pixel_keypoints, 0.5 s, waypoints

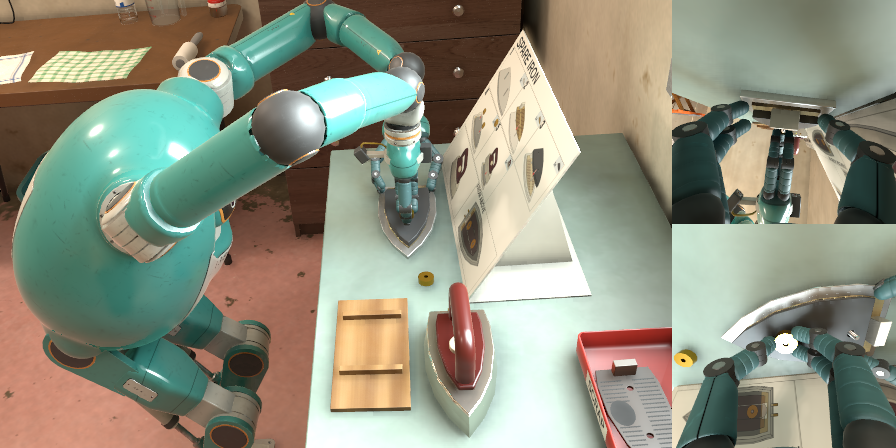R 124 -23 1352, 10 80 59, 9 -59 80, 15, tips 0 -17 146, 12 16 146, -12 15 147. L 131 -76 1449, -3 96 -28, 100 1 -6, 76, tips 0 47 145, 12 -46 147, -12 -46 147. Base. Camera 830, -9 -80 -59

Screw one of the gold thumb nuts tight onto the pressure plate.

R566391500568490498570467503t500496500i500504500m500504500 L568356503594446504541443504t500500501i500502500m500499500 B500500500
